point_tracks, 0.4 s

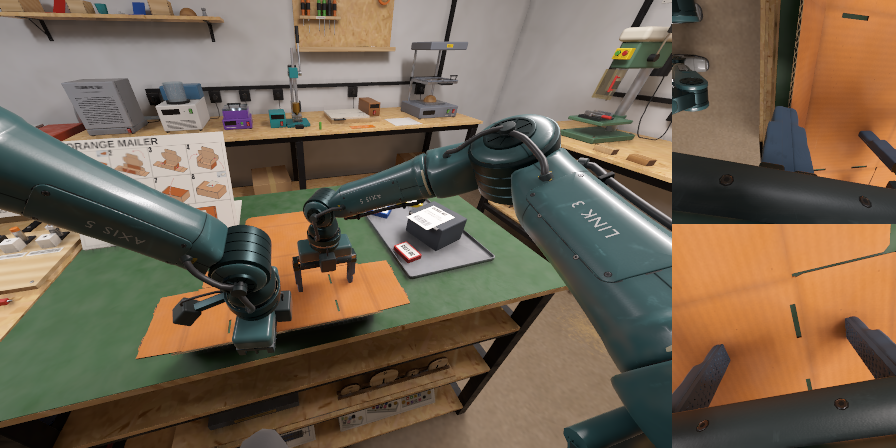R -25 137 603, 0 81 59, 97 -13 19, 110. L -113 187 427, -4 71 70, -9 -70 70, 0. Base. Camera 473, 0 -82 -57
0: (323.2, 241.9, 0.533)
1: (297.3, 285.0, 0.591)
2: (350.4, 275.5, 0.615)
10: (255.7, 297.9, 0.343)
11: (268.8, 327.4, 0.434)
12: (267.7, 339.3, 0.420)
base: (0.000, 0.000, 0.000)

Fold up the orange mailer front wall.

0: (323.4, 247.3, 0.540)
1: (297.8, 290.3, 0.596)
2: (350.4, 280.2, 0.621)
10: (249.6, 264.7, 0.397)
11: (266.5, 307.3, 0.474)
12: (258.0, 314.7, 0.461)
